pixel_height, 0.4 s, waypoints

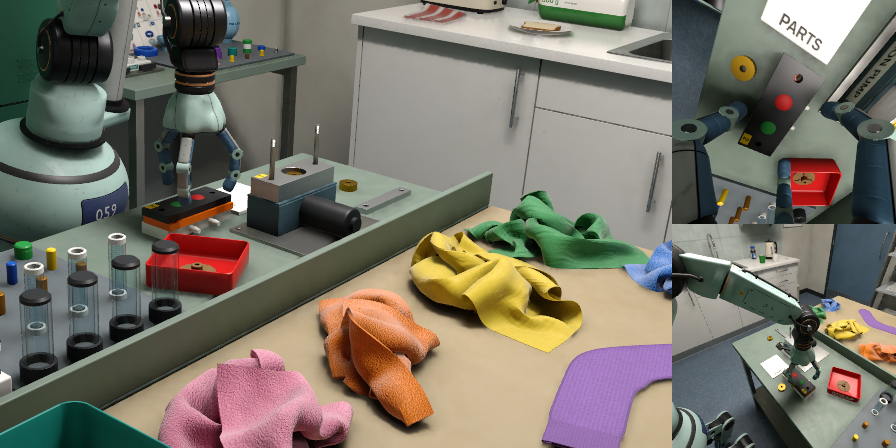R -187 500 1424, 0 100 -1, 81 -1 -58, 93, tips 0 -55 146, 47 27 147, -48 28 147. Base. Camera 570, 2 36 93, 100 -6 0

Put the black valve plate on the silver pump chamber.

R193195053500500500501t500500500i500501500m500500500
